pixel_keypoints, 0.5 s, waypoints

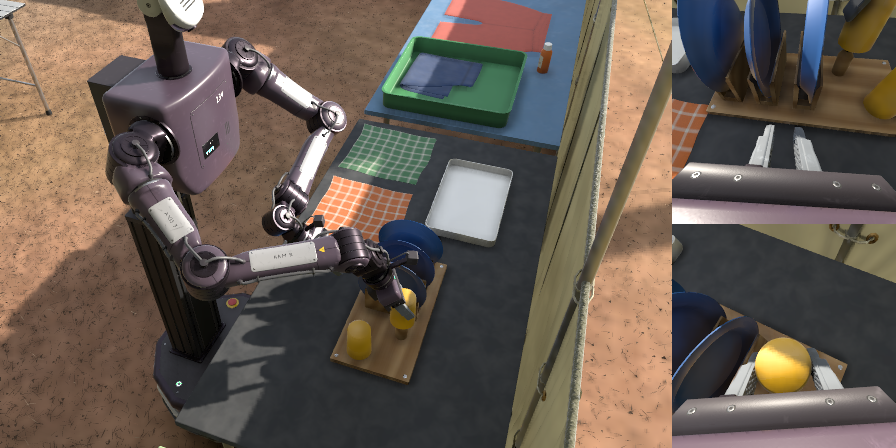R 164 189 1421, 50 56 65, 17 68 -72, 56. L 9 111 1581, 73 58 36, -27 73 -62, 24. Base. Camera 1267, -2 -72 -69

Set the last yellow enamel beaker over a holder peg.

R544599527563620523570652529 L468523500 B500500500
